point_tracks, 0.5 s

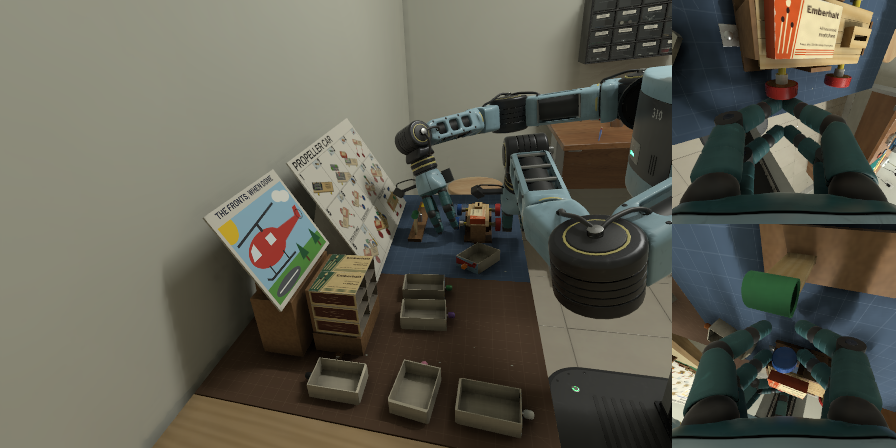R 262 2 915, 36 93 -2, 33 -11 94, 23, tips 19 -20 131, 19 19 131, -19 22 131, -19 -22 131. L 399 -3 861, 28 56 78, 21 -83 52, 0, tips 18 5 131, 19 -8 131, -19 -6 131, -19 6 131. Base. Camera 450, -14 -90 -41
0: (427.3, 176.6, 0.917)
1: (445.1, 224.7, 0.895)
2: (446.1, 222.8, 0.935)
3: (0.019, -0.020, 0.131)
4: (0.019, 0.019, 0.131)
5: (-0.019, 0.022, 0.131)
6: (-0.019, -0.022, 0.131)
10: (518.7, 187.6, 0.768)
11: (513.6, 217.8, 0.866)
12: (513.9, 225.2, 0.856)
13: (0.018, 0.005, 0.131)
14: (0.019, -0.008, 0.131)
15: (-0.019, -0.006, 0.131)
16: (-0.019, 0.006, 0.131)
base: (0.000, 0.000, 0.000)

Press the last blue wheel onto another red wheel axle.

0: (429.3, 176.6, 0.916)
1: (447.0, 225.2, 0.887)
2: (448.3, 222.6, 0.940)
3: (0.019, -0.028, 0.131)
4: (0.019, 0.027, 0.131)
5: (-0.019, 0.027, 0.131)
6: (-0.019, -0.028, 0.131)
10: (518.6, 187.7, 0.768)
11: (513.6, 217.9, 0.866)
12: (513.9, 225.3, 0.856)
13: (0.019, 0.002, 0.129)
14: (0.019, -0.005, 0.129)
15: (-0.019, -0.002, 0.129)
16: (-0.019, 0.002, 0.129)
